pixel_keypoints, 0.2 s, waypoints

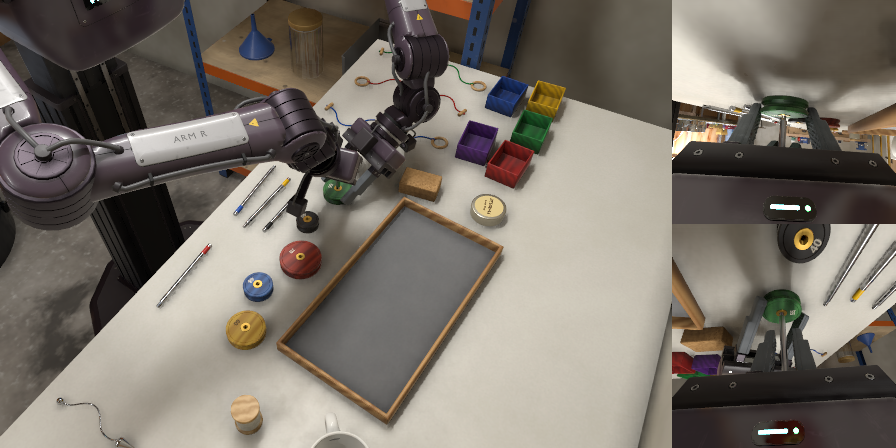R 0 -90 1000, 20 11 97, -94 -27 22, 20. L 4 -67 1037, -66 73 18, 56 64 -53, 54. Camera 1571, 0 -64 -77

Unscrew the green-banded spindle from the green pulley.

R466386515506430497491411507 L545369501512459503492428498
